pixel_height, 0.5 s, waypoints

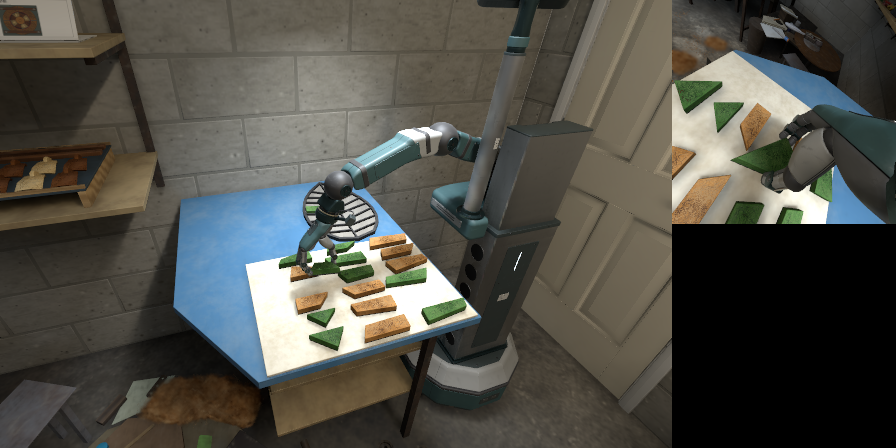R -26 619 737, 29 96 -4, -93 26 -27, 56, tips 15 12 124, 21 84 125, 4 82 125. Base. Camera 711, 1 54 84, 100 -2 0

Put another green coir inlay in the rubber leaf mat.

R335256108500575463485t500511499i499492499m501497499 B500500500
